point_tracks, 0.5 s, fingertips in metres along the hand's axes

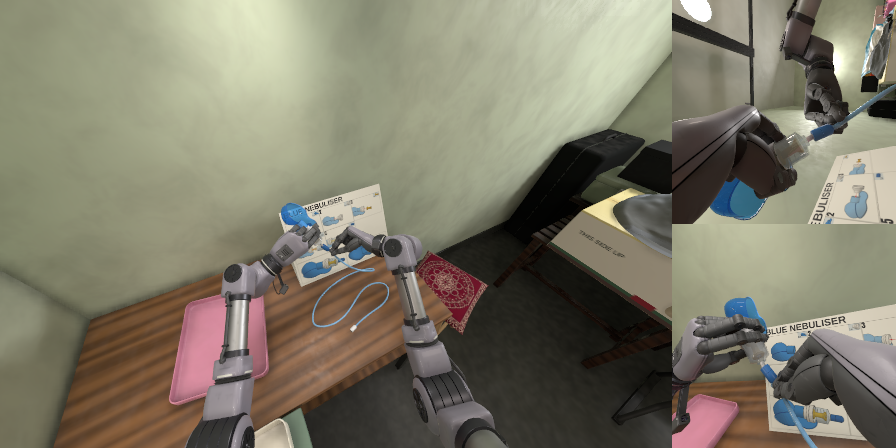R -7 82 705, -79 53 32, -31 -78 55, 0, tips 13 39 126, 20 45 124, 5 48 124, -12 44 55, -28 41 51. L -74 26 694, 38 -52 77, -66 42 62, 21, tips 14 -29 123, 22 -63 125, 5 -65 124, -12 -44 55, -28 -40 51. Base. Head -13 44. Camera 787, 0 -72 -70
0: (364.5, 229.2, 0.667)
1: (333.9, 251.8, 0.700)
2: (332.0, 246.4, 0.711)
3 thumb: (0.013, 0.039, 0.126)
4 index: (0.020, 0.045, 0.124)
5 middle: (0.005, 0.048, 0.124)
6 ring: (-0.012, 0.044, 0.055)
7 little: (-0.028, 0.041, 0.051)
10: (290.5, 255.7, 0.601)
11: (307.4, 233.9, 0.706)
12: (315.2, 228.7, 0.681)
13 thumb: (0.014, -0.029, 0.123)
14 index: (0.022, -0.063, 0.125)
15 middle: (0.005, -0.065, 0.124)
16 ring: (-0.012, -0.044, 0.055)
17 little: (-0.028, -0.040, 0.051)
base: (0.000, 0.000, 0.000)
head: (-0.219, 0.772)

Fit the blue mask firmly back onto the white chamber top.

0: (364.4, 229.1, 0.667)
1: (333.7, 251.6, 0.699)
2: (331.8, 246.3, 0.710)
3 thumb: (0.022, 0.085, 0.099)
4 index: (0.018, 0.025, 0.113)
5 middle: (0.005, 0.030, 0.112)
10: (290.8, 255.8, 0.602)
11: (309.5, 232.8, 0.700)
12: (313.3, 230.2, 0.688)
13 thumb: (0.020, -0.067, 0.106)
14 index: (0.020, -0.041, 0.117)
15 middle: (0.005, -0.043, 0.114)
17 little: (-0.027, -0.040, 0.051)
head: (-0.217, 0.773)
